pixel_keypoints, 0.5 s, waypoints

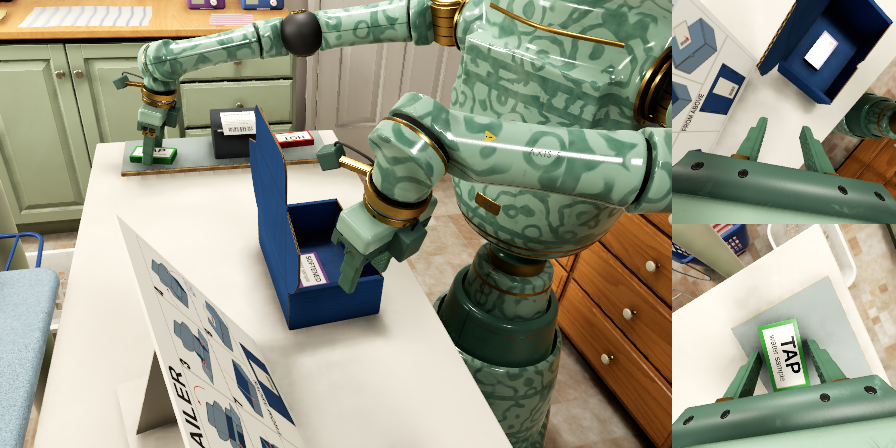R -402 -159 1205, -28 78 55, 2 -57 82, 63. L 35 58 671, -20 65 74, 74 -39 55, 46. Base. Camera 606, 6 -82 -57

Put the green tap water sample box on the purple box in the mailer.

R322317499312403502322379497 L554471500 B500500500
